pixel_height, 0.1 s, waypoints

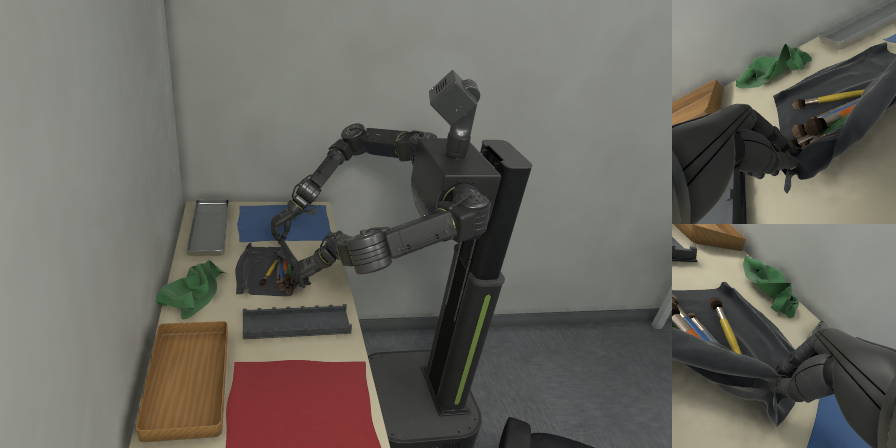R -123 1005 1500, -2 99 -15, -94 -7 -34, 0, tips 13 35 105, 19 43 106, 4 37 105, -10 38 102, -23 40 92. L -34 1012 1297, -6 96 28, 98 0 22, 0, tips 12 -35 105, 18 -45 106, 2 -43 106, -11 -38 102, -23 -40 92. Base. Camera 1069, 4 52 85, 100 -7 0

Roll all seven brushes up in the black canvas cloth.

R280236076500503500500t504530483i497481491m501492495r500500500l500500500 L297271083494500498500t505469482i497518491m503510494r500500500l500500500 B500501500
